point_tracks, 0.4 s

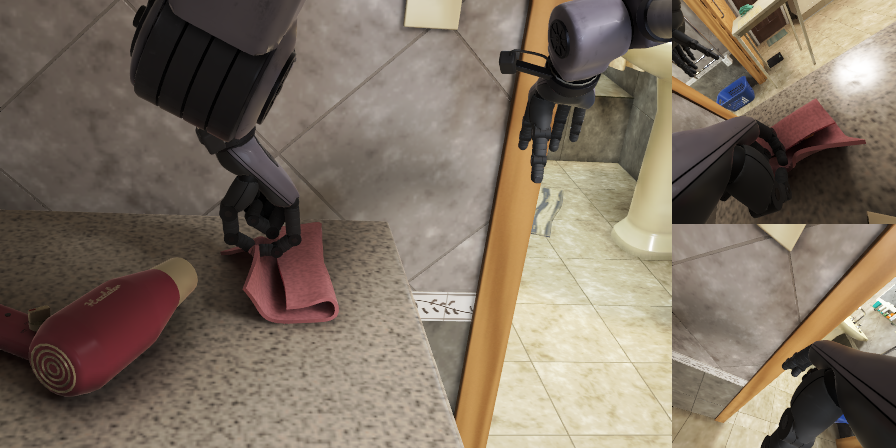R 265 -89 1129, -8 89 44, 14 -43 89, 96, tips 15 -12 123, 26 105 124, 5 106 125, -16 106 122, -40 102 103. L -103 32 974, -32 88 36, -90 -17 -39, 0, tips 15 -46 108, 22 -62 109, 5 -45 63, -12 -43 56, -28 -40 51. Camera 506, 8 -89 -44
0: (551.1, 69.1, 1.076)
1: (536.7, 172.8, 1.077)
2: (530.6, 141.5, 1.181)
3: (0.015, -0.012, 0.123)
4: (0.026, 0.105, 0.124)
5: (0.005, 0.106, 0.125)
6: (-0.016, 0.106, 0.122)
7: (-0.040, 0.102, 0.103)
10: (276.5, 157.0, 0.932)
11: (237.3, 249.7, 0.970)
12: (253.7, 252.5, 0.978)
13: (0.015, -0.046, 0.108)
14: (0.022, -0.062, 0.109)
15: (0.005, -0.045, 0.063)
16: (-0.012, -0.043, 0.056)
17: (-0.028, -0.040, 0.051)

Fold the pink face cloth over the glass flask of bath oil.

0: (551.2, 69.2, 1.076)
1: (536.8, 172.9, 1.077)
2: (530.7, 141.5, 1.181)
10: (285.3, 147.3, 0.929)
11: (245.0, 240.8, 0.967)
12: (261.3, 243.7, 0.975)
13: (0.016, -0.051, 0.105)
14: (0.022, -0.057, 0.107)
15: (0.005, -0.044, 0.063)
17: (-0.027, -0.040, 0.051)
